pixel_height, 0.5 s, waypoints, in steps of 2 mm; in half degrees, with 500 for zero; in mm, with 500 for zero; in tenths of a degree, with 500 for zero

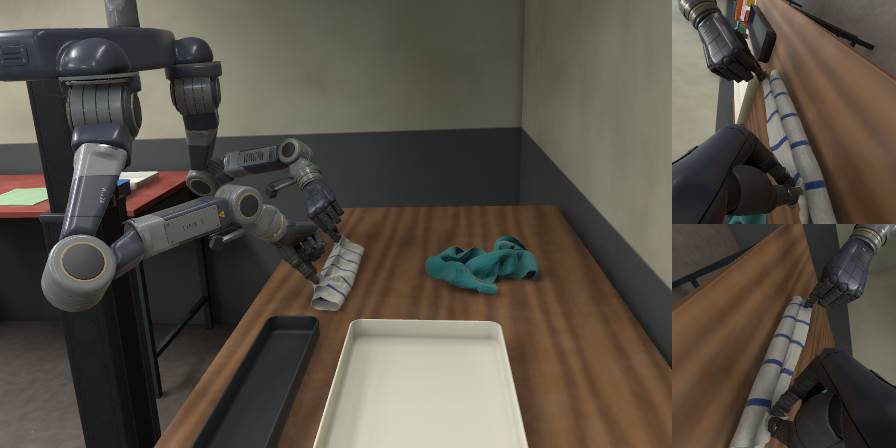R -64 446 1159, 53 84 -10, 24 -4 97, 0, tips 15 33 124, 18 45 124, 6 45 63, -10 43 56, -22 42 51. L -24 442 1395, 54 84 -6, 8 3 100, 0, tips 13 -39 126, 17 -51 126, 7 -45 63, -10 -43 56, -22 -42 51. Base. Camera 1351, -2 28 96, 100 6 0

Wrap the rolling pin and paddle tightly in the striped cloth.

R302282444499500495500t502518494i503485493m500500500r500500500l501499501 L323244444498500496500t504475492i504521491m500500500r500500500l501501500 B501501500
